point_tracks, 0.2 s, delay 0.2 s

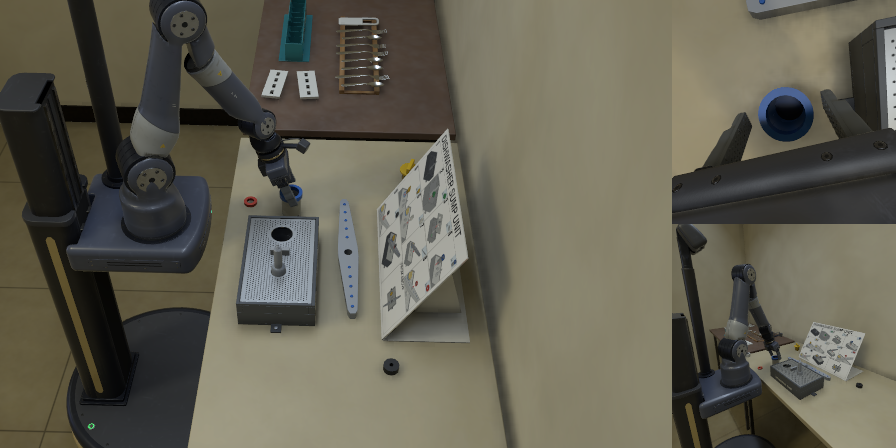R -111 -85 1914, 31 66 68, 10 69 -72, 80. Base. Camera 1332, 2 -73 -69
0: (272.7, 154.0, 1.833)
1: (289.3, 176.1, 1.950)
2: (291.7, 202.2, 1.878)
base: (0.000, 0.000, 0.000)

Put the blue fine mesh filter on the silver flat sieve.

0: (273.1, 154.6, 1.834)
1: (289.6, 176.5, 1.951)
2: (292.2, 202.6, 1.880)
